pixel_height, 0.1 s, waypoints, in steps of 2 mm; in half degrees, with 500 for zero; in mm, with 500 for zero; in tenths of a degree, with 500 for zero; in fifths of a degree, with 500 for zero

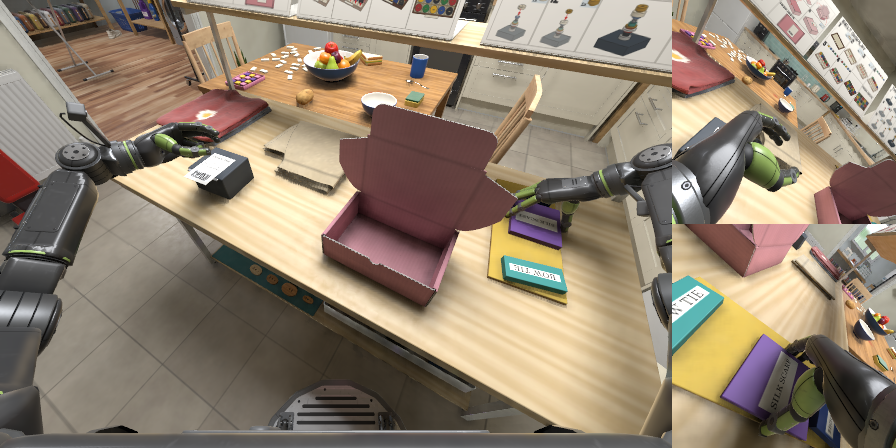R 496 482 417, -1 100 2, -90 -2 44, 96, tips 15 -19 119, 21 103 125, 4 108 124, -13 102 122, -28 102 104. L -283 318 501, 99 17 -2, -2 1 -100, 42, tips 15 -18 124, 24 -75 125, 6 -76 125, -10 -40 66, -22 -39 59. Base. Head 0 50. Camera 1303, 0 77 64, 100 0 0

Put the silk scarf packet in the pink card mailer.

R531220408499500499497t501519505i500483504m500489503r500497500l500498501 L208142493500500500499t500500500i500501500r500502499l500500500 B501500501 E497499
